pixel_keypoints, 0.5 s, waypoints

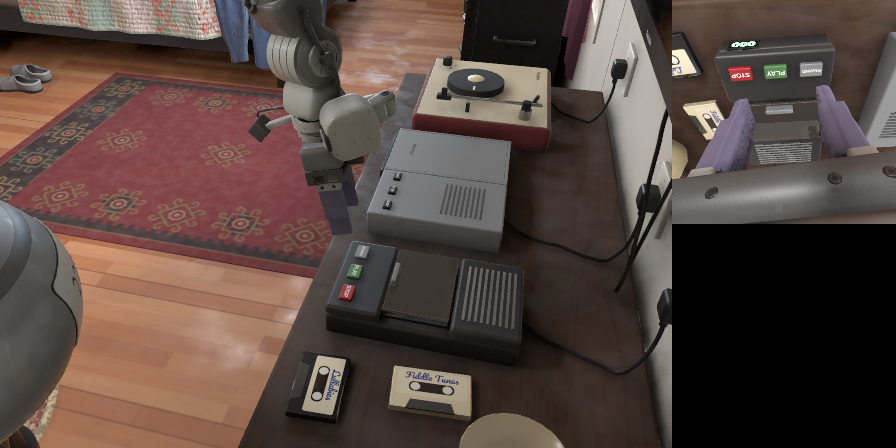R 11 -17 843, 21 81 55, 14 -58 80, 56. Camera 645, -1 -80 -60

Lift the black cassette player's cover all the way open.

R539442518553577515563526512
